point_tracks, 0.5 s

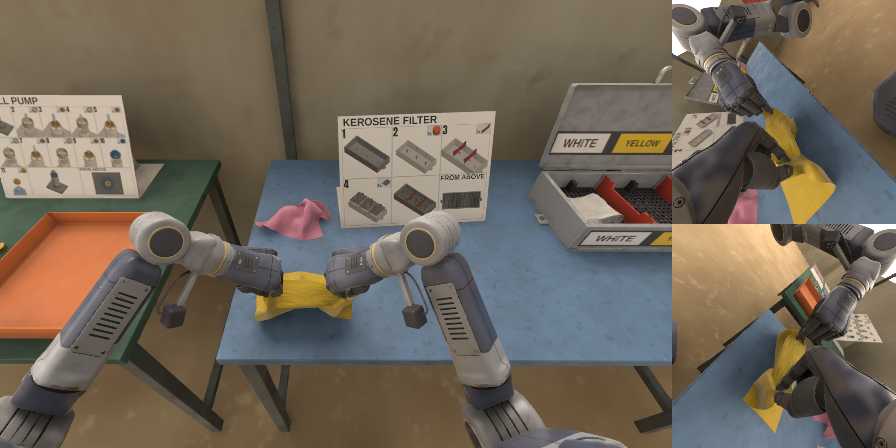R 19 137 591, -1 51 86, -100 0 -1, 0, tips 14 38 125, 17 51 126, 7 45 63, -10 43 56, -22 42 51. L -134 137 592, 1 51 86, -100 0 0, 0, tips 15 -43 124, 16 -57 126, 7 -45 63, -10 -43 56, -22 -42 51. Base. Head 0 45. Camera 616, 0 -70 -71
0: (347.1, 269.7, 0.488)
1: (349.6, 292.4, 0.592)
2: (339.5, 292.5, 0.591)
3: (0.014, 0.038, 0.125)
4: (0.017, 0.051, 0.126)
5: (0.007, 0.045, 0.063)
6: (-0.010, 0.043, 0.056)
7: (-0.022, 0.042, 0.051)
10: (252.8, 269.1, 0.489)
11: (262.4, 292.0, 0.592)
12: (272.5, 291.9, 0.592)
13: (0.015, -0.043, 0.124)
14: (0.016, -0.057, 0.126)
15: (0.007, -0.045, 0.063)
16: (-0.010, -0.043, 0.056)
17: (-0.022, -0.042, 0.051)
base: (0.000, 0.000, 0.000)
head: (-0.002, 0.786)

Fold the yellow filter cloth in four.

0: (346.3, 288.3, 0.490)
1: (349.6, 311.0, 0.590)
2: (339.2, 311.0, 0.590)
3: (0.018, 0.065, 0.113)
4: (0.022, 0.024, 0.111)
5: (0.007, 0.044, 0.063)
10: (249.7, 287.2, 0.491)
11: (259.1, 310.4, 0.590)
12: (269.2, 310.4, 0.590)
13: (0.018, -0.069, 0.112)
14: (0.020, -0.032, 0.114)
17: (-0.021, -0.042, 0.051)
